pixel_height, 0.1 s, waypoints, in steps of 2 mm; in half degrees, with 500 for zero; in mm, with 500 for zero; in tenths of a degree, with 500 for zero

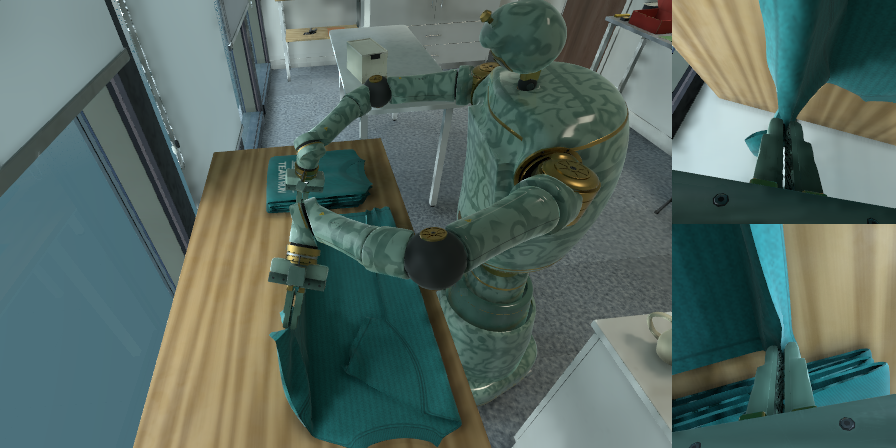R -141 749 906, -22 98 -2, -97 -22 -12, 4. L -118 649 422, -20 67 -71, 98 14 -14, 4. Base. Camera 1617, -3 68 74, 100 4 0

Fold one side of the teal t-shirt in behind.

R300205434500500500496 L289321484500500500501 B500500500
